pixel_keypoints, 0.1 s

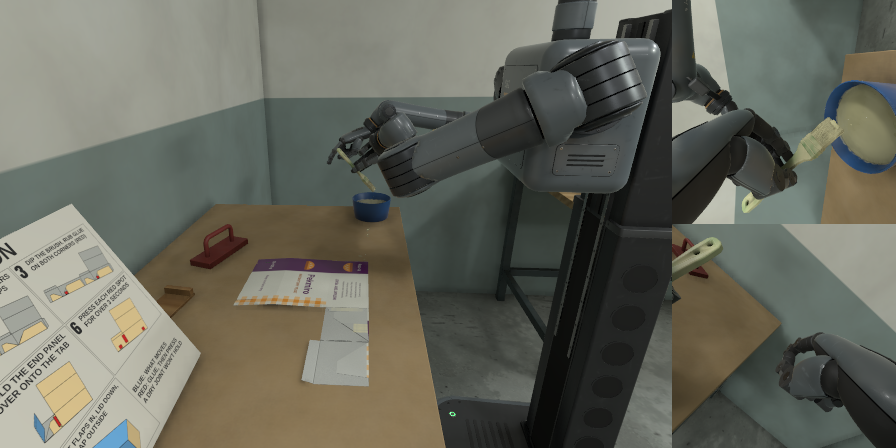R 39 -210 1383, -17 92 36, -99 -15 -8, 0, tips 35 77 95, 30 110 121, 6 40 65, -13 37 59. L 65 -170 1212, -72 51 47, -32 35 -88, 8, tips 16 -34 124, 25 -59 124, 6 -57 124, -14 -43 56. Base. Camera 440, -1 -93 -37

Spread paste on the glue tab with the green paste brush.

R516357500t500500500i500500500m500500500r500500500 L551380500519417503521415497t502481493i499508497m500512494r500500500 B500500500
